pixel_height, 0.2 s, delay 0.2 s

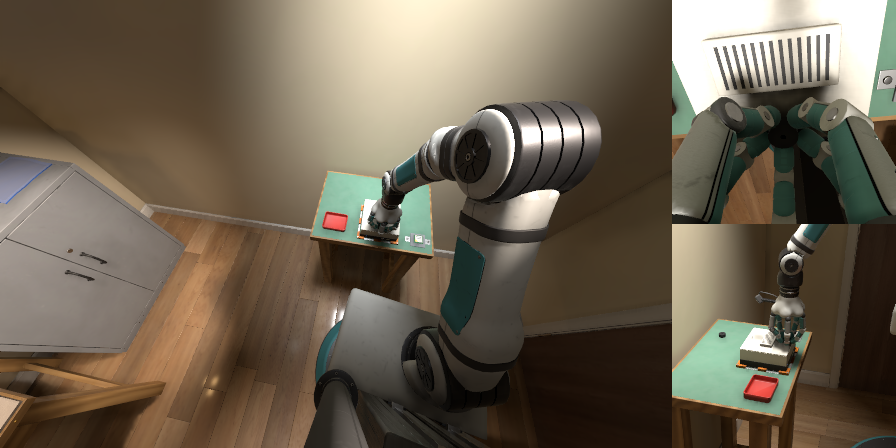R 177 750 435, 0 100 0, 34 0 -94, 22, tips 0 -18 147, 18 -6 147, 11 15 147, -12 16 147, -19 -6 148. Camera 834, 0 86 51, 100 0 0

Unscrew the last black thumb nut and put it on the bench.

R380225085500430500483t500509495i488504493m492489493r507489493l513504492
